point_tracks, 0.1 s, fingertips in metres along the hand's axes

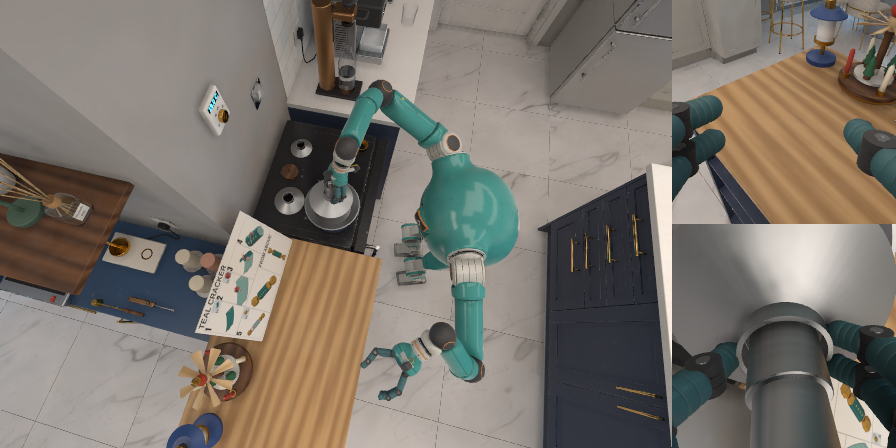R -18 -117 1123, -22 49 84, 47 81 -35, 51, tips 0 -35 145, 12 33 146, -12 33 147. L 112 449 875, -79 59 16, -54 -79 30, 74, tips 0 46 146, 12 -45 146, -12 -45 147. Base. Camera 2135, -3 -32 -95
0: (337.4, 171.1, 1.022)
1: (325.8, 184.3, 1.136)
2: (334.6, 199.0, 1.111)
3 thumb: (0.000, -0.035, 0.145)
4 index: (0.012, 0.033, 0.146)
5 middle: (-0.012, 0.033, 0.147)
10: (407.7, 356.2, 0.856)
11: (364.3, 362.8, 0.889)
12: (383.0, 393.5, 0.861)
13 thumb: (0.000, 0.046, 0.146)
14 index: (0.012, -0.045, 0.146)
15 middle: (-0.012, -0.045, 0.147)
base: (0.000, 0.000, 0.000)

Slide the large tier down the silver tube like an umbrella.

0: (338.7, 171.0, 1.030)
1: (326.9, 186.3, 1.138)
2: (333.8, 197.8, 1.118)
3 thumb: (0.000, -0.024, 0.143)
4 index: (0.012, 0.025, 0.146)
5 middle: (-0.012, 0.025, 0.146)
10: (407.7, 356.2, 0.855)
11: (364.3, 362.8, 0.889)
12: (383.0, 393.5, 0.861)
13 thumb: (0.000, 0.046, 0.145)
14 index: (0.012, -0.046, 0.146)
